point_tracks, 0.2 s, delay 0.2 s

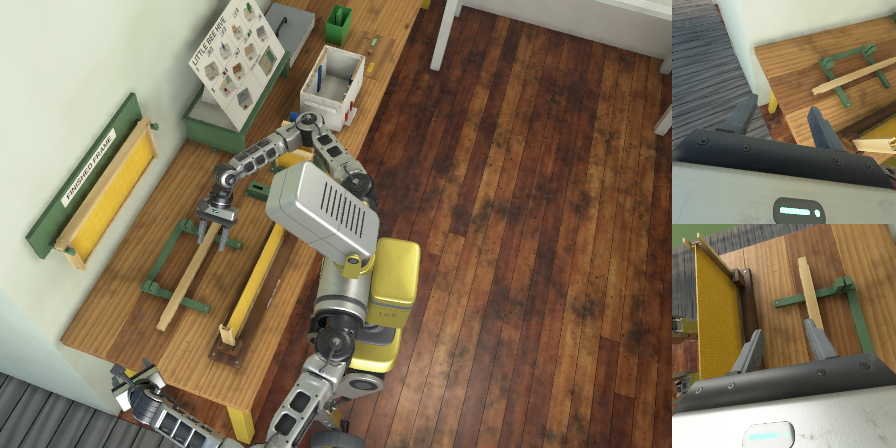R -365 56 1828, -25 92 30, -94 -30 13, 56. L -510 369 1554, -48 -16 86, 80 -48 36, 70. Base. Camera 1781, 6 -53 -85
0: (218.4, 203.9, 1.792)
1: (222.3, 246.0, 1.823)
2: (198.4, 238.0, 1.833)
10: (140.3, 390.1, 1.451)
11: (146.4, 361.1, 1.570)
12: (113.1, 381.6, 1.538)
base: (0.000, 0.000, 0.000)

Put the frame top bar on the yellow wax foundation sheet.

0: (203.1, 211.9, 1.861)
1: (206.8, 252.3, 1.892)
2: (183.9, 244.4, 1.902)
